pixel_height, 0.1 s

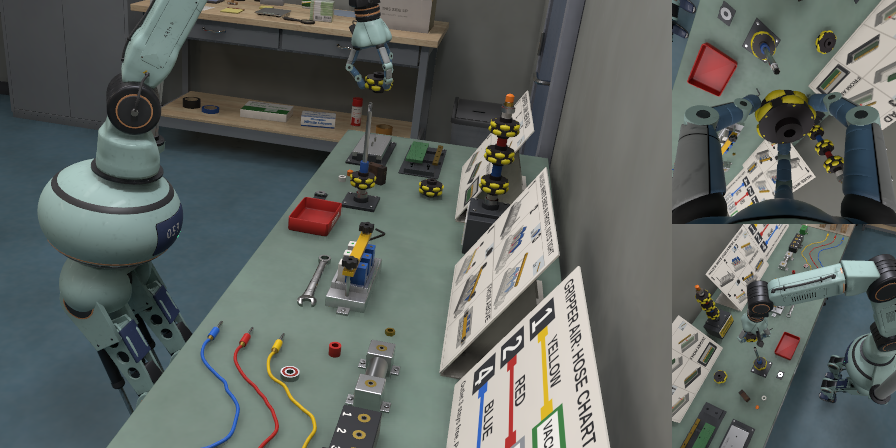R 135 417 1749, 25 97 1, 97 -25 -8, 62, tips 0 -38 146, 34 20 146, -34 20 146. Base. Camera 755, 3 42 91, 100 -8 0

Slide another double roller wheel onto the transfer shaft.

R372076342499500503485t500531488i462477480m538478481 B500500500
